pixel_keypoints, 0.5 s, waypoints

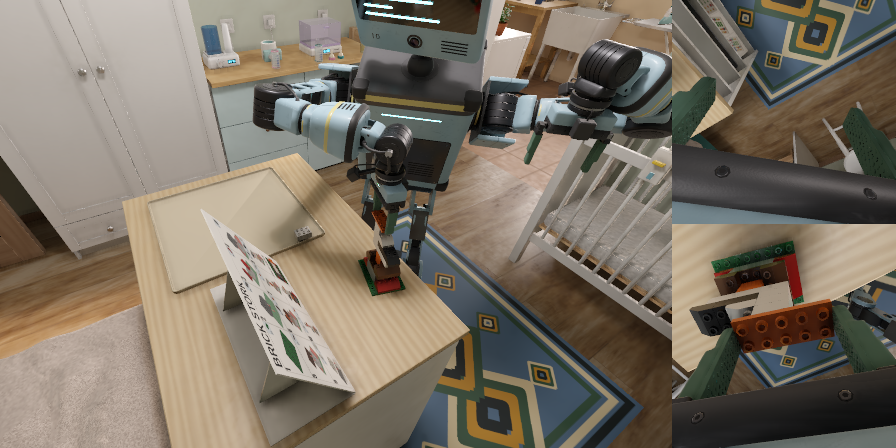R 120 -15 859, -2 74 67, -25 -65 72, 79. L 498 -140 759, -2 74 67, 97 18 -17, 110. Base. Camera 1583, 2 -74 -67

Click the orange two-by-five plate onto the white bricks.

R552431500554512493538469506 L745330499 B500500500
